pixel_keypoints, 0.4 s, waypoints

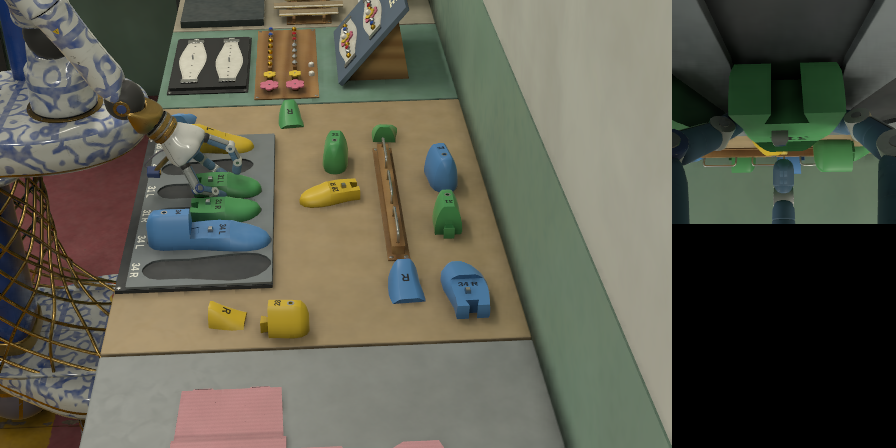R -210 -92 1990, 72 55 42, 31 -80 52, 56, tips 0 -42 146, 39 23 147, -19 10 142. Base. Camera 1078, -2 -83 -56

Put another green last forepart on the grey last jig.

R344375500384453500399405501t500498500i501500500m499501500
